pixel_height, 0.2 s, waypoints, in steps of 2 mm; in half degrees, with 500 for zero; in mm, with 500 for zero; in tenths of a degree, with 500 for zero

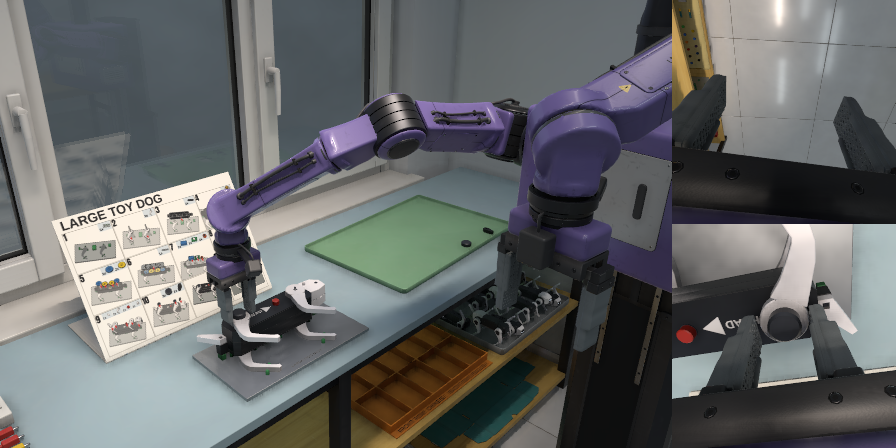R -197 635 1013, 0 100 0, -72 1 -70, 43. L 233 374 580, 0 100 0, 60 0 -80, 94. Base. Camera 1461, 0 41 91, 100 1 0

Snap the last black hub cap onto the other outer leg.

R237307415500500500500 L544315543 B500500500
